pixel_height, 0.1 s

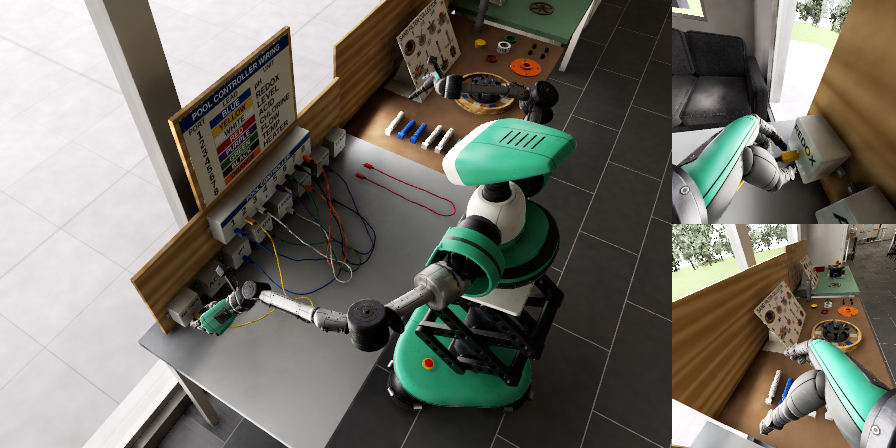R 288 1090 1437, -60 71 36, 52 0 85, 96, tips 15 -12 123, 21 106 124, 4 106 125, -13 107 122, -28 104 102. L -392 1286 660, -59 71 39, 53 -2 85, 13, tips 15 -28 124, 15 -68 125, 6 -45 66, -10 -42 58, -22 -40 54. Base. Camera 1353, 0 79 61, 100 0 0

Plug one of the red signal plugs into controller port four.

R418087263t500500500i500500500m500500500r500500500l500500500 L199315067500500500499t500500500i500500500m500501505r500502507l501501504 B500500500
